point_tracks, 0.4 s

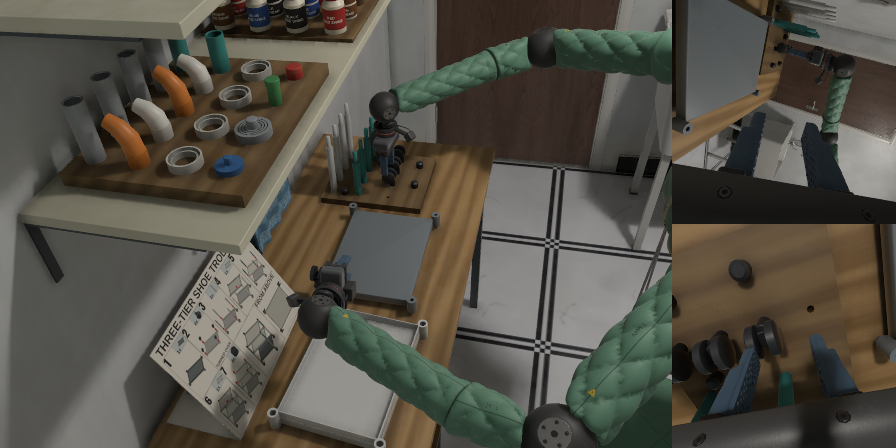R 159 -179 2008, 10 76 65, -37 63 -68, 48. L 22 101 1490, 27 -41 87, -2 -91 -42, 35. Base. Camera 1298, -10 -75 -65
0: (384.7, 132.0, 1.930)
1: (390.0, 158.7, 2.031)
2: (383.0, 171.3, 1.985)
10: (330.1, 293.8, 1.386)
11: (344.5, 256.6, 1.479)
12: (344.9, 277.8, 1.502)
base: (0.000, 0.000, 0.000)

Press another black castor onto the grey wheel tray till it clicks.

0: (388.1, 128.3, 1.949)
1: (392.4, 154.8, 2.051)
2: (387.3, 167.4, 2.003)
10: (330.1, 293.7, 1.386)
11: (344.5, 256.6, 1.479)
12: (344.9, 277.7, 1.502)
